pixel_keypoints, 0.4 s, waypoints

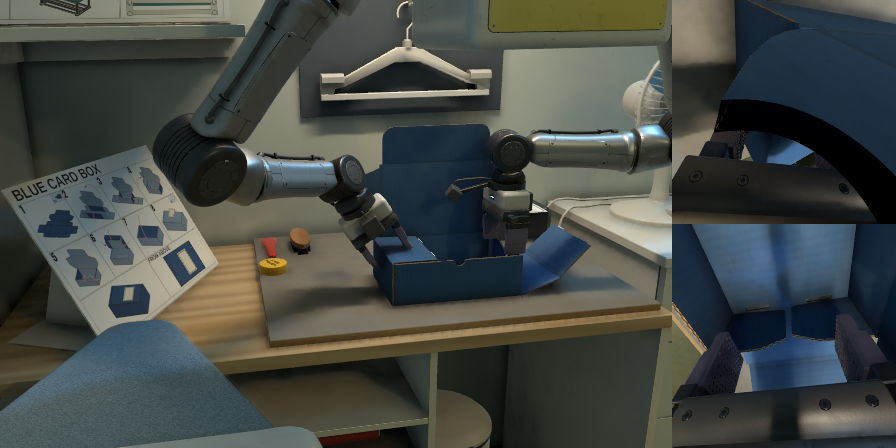R 322 30 1208, 2 96 28, -18 -27 95, 89. L 101 53 1183, 55 77 32, 82 -57 -3, 60. Base. Camera 479, -2 -96 -28

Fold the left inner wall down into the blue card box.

R669440500680545498655518502 L549469508576553511536564501 B500500500
